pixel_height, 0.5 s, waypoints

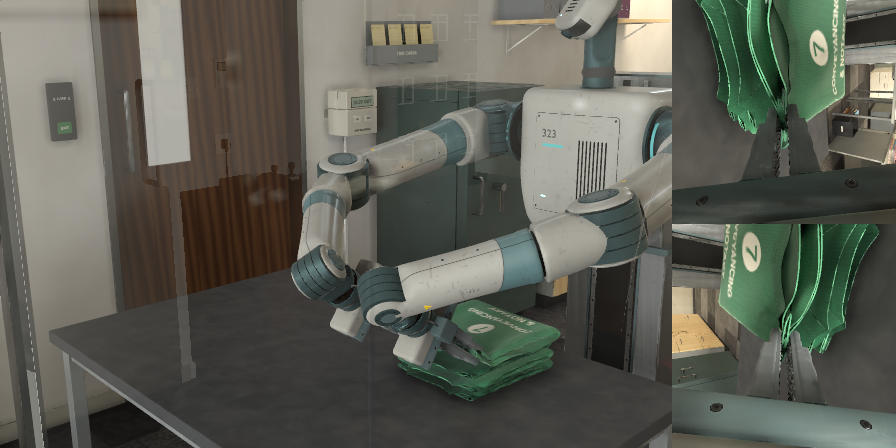R 120 524 1343, 60 59 54, -44 80 -40, 8. L 219 525 1229, 60 58 54, 43 -81 39, 9. Base. Camera 610, 0 23 97, 100 2 0

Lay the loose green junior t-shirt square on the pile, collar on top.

R407326089500500500510 L472350088500500500515 B500500500
